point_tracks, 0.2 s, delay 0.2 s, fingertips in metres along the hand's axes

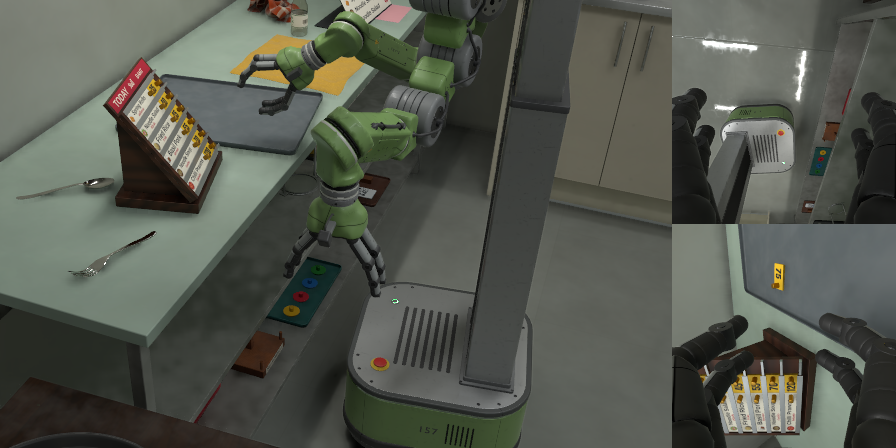R -180 -292 1872, -81 43 40, 57 71 41, 60, tips 18 -38 147, 18 38 146, -18 38 147, -18 -38 147. L -2 82 1384, -4 83 55, -96 -19 21, 126, tips 18 74 147, 18 -74 147, -18 -74 147, -18 74 147. Base. Camera 927, 4 -83 -56
0: (297.0, 64.8, 1.824)
1: (243.2, 77.9, 1.855)
2: (265.2, 105.6, 1.888)
3 thumb: (0.018, -0.038, 0.147)
4 index: (0.018, 0.038, 0.146)
5 middle: (-0.018, 0.038, 0.147)
6 ring: (-0.018, -0.038, 0.147)
10: (337.1, 212.0, 1.318)
11: (291.9, 264.1, 1.400)
12: (376.9, 282.2, 1.369)
13 thumb: (0.018, 0.074, 0.147)
14 index: (0.018, -0.074, 0.147)
15 middle: (-0.018, -0.074, 0.147)
16 ring: (-0.018, 0.074, 0.147)
base: (0.000, 0.000, 0.000)

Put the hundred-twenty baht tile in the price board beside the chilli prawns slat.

0: (297.7, 63.6, 1.827)
1: (243.9, 76.6, 1.859)
2: (266.0, 104.3, 1.892)
5 middle: (-0.018, 0.037, 0.147)
6 ring: (-0.018, -0.037, 0.146)
10: (337.0, 212.1, 1.318)
11: (291.7, 264.3, 1.400)
12: (376.7, 282.4, 1.369)
